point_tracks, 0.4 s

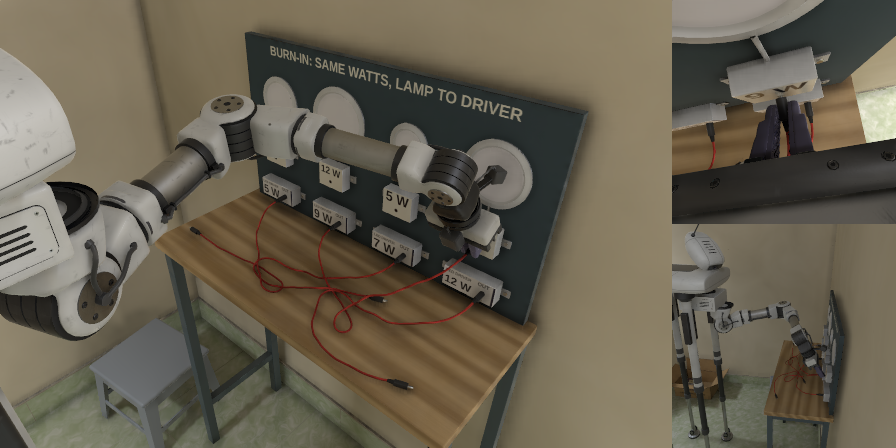R 240 43 884, 35 49 80, 74 37 -56, 10. Base. Camera 680, 0 -83 -55
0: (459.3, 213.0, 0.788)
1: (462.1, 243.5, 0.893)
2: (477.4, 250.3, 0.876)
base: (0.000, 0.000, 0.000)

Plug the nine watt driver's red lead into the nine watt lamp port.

0: (460.5, 212.3, 0.792)
1: (466.1, 243.3, 0.893)
2: (476.3, 247.8, 0.882)
